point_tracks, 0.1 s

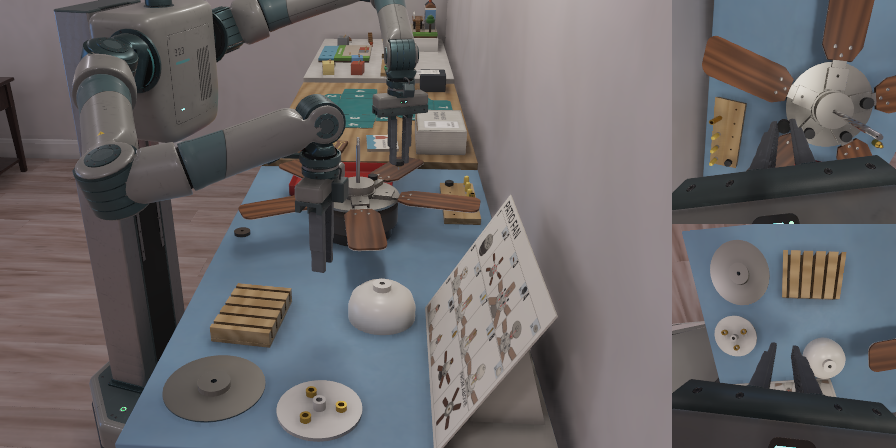R -24 64 1201, 1 90 43, 31 -41 86, 28. L 159 -166 1701, 2 90 43, -96 14 -25, 21. Base. Camera 771, -1 -90 -43
0: (320.1, 197.2, 1.150)
1: (316.9, 265.3, 1.181)
2: (325.6, 253.0, 1.222)
10: (399.1, 111.1, 1.650)
11: (390.4, 158.3, 1.696)
12: (405.7, 156.4, 1.706)
base: (0.000, 0.000, 0.000)

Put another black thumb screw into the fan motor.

0: (320.0, 197.2, 1.150)
1: (316.9, 265.3, 1.181)
2: (325.6, 253.0, 1.222)
10: (385.0, 112.3, 1.611)
11: (381.4, 160.5, 1.657)
12: (387.1, 158.6, 1.669)
